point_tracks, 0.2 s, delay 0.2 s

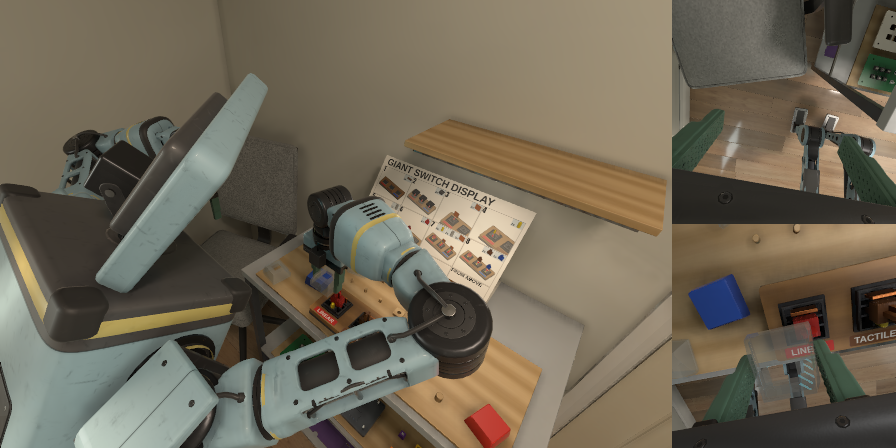R -21 131 732, -5 80 60, 75 43 -51, 56. L -386 -52 928, -4 80 60, 74 43 -52, 110. Base. Camera 658, 5 -80 -60
0: (328.0, 239.8, 0.659)
1: (314.7, 270.6, 0.751)
2: (338.3, 287.4, 0.712)
10: (196.2, 169.0, 0.856)
11: (217.1, 214.5, 0.895)
12: (194.2, 196.9, 0.962)
base: (0.000, 0.000, 0.000)

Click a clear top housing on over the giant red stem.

0: (339.8, 254.6, 0.669)
1: (327.3, 284.6, 0.758)
2: (347.4, 299.4, 0.725)
10: (196.3, 169.1, 0.856)
11: (217.2, 214.6, 0.895)
12: (194.3, 196.9, 0.962)
